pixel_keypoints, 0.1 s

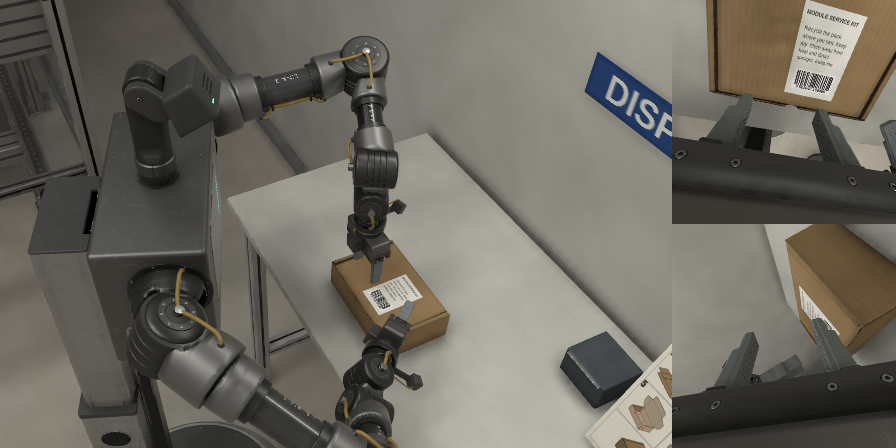R 138 197 1543, 37 -43 82, -34 76 55, 60. L 68 93 1636, -1 70 71, 45 64 -62, 67. Base. Camera 2260, 4 -70 -71

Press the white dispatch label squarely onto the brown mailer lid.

R546688500572619501557659500 L524471505532550503512508506 B500500500
